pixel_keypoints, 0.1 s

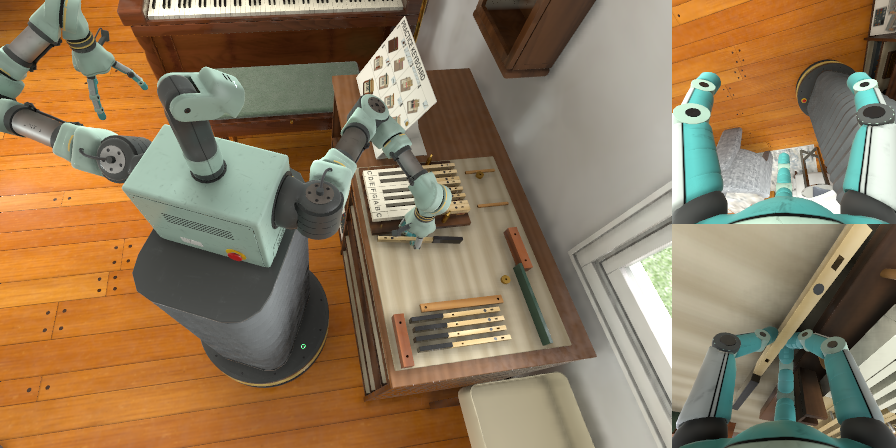R 242 43 1191, -5 47 88, -1 -88 47, 6, tips 0 -16 145, 5 7 142, -6 7 142. L -621 -364 1047, -5 47 88, 91 -34 24, 142, tips 0 82 147, 71 -41 147, -71 -41 147. Base. Camera 1082, 5 -47 -88

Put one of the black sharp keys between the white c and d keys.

R584491496575525495574510498t500525484i479484482m521484482 L256249500308293500247316500 B500500500
